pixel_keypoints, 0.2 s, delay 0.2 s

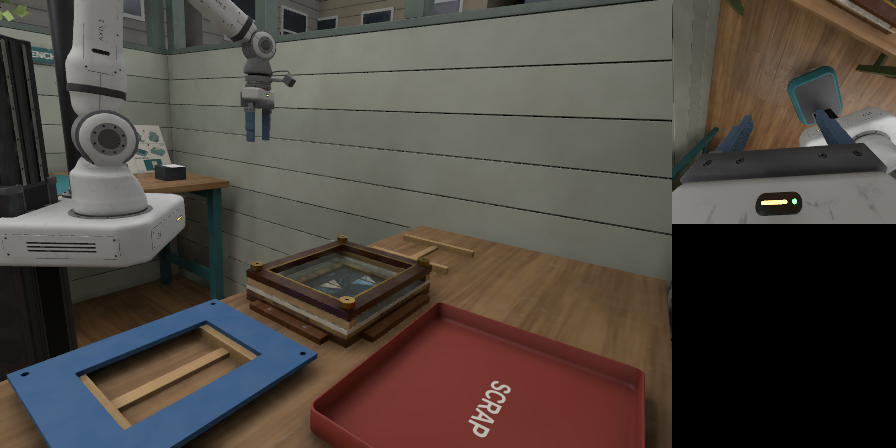R -208 -236 1037, -6 97 26, -21 24 -95, 91. Base. Camera 351, 5 -96 -26

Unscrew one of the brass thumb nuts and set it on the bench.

R423327419434403387413402459 B500500500
